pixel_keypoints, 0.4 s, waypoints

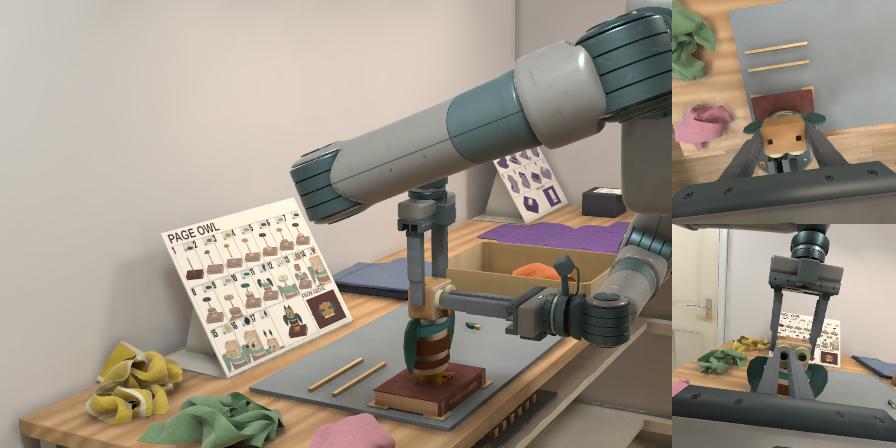R 196 127 1756, -85 -8 52, 52 -19 83, 14. L 158 117 1799, 3 98 20, 52 -19 83, 72. Base. Camera 680, -3 -98 -20

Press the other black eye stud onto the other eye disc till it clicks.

R680624502611614505616610498 L590499500602593498581610502 B500500500
